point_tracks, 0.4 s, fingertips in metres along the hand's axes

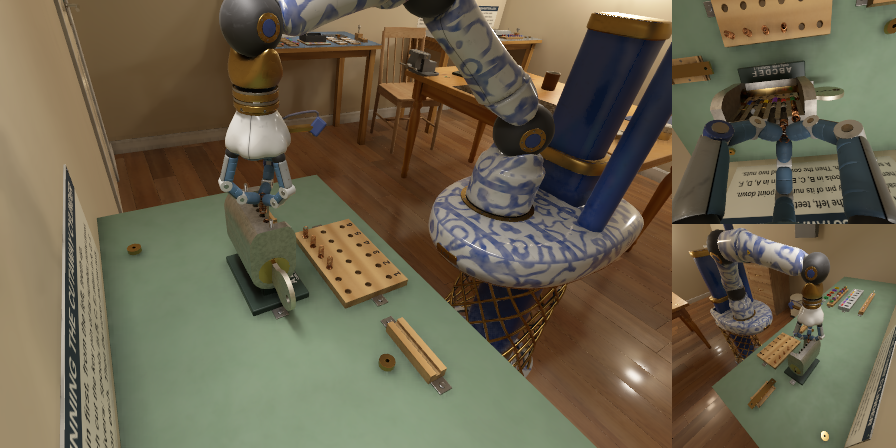R -116 -35 599, -6 81 58, -12 57 -81, 6, tips 0 -11 131, 10 5 131, -9 5 131. Base. Camera 514, 7 -81 -58
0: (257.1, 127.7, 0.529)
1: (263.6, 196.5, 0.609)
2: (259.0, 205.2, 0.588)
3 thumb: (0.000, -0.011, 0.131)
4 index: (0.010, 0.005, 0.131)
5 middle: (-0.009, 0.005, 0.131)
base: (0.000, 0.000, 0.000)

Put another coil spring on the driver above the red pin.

0: (258.0, 130.1, 0.532)
1: (263.5, 199.3, 0.610)
2: (260.0, 206.0, 0.593)
3 thumb: (0.000, -0.005, 0.127)
4 index: (0.001, 0.001, 0.125)
5 middle: (0.000, 0.001, 0.124)
